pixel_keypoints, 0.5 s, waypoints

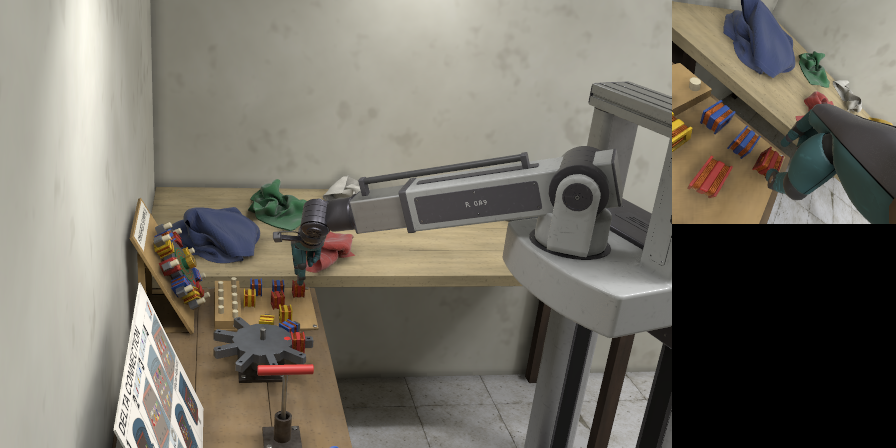R -91 125 2031, -7 92 40, -18 -40 90, 19, tips 15 22 122, 15 74 123, 6 36 86, -9 32 78, -18 32 70. Base. Camera 986, 7 -91 -40

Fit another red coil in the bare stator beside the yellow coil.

R465523505462593507461584504t500500500i500500500m500500500r500499499l500500500 B500500500
